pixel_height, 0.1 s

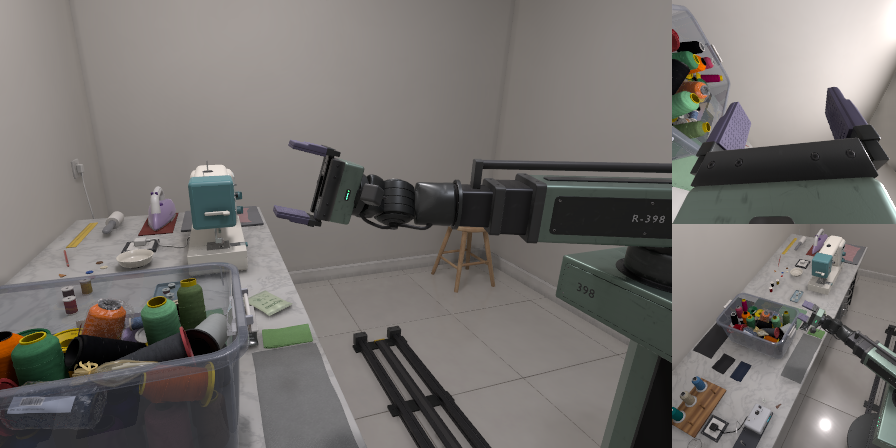R -69 115 579, -92 -27 -29, 26 -96 8, 94. Base. Camera 520, 0 31 95, 100 0 0

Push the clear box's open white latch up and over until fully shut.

R290194381499500502500
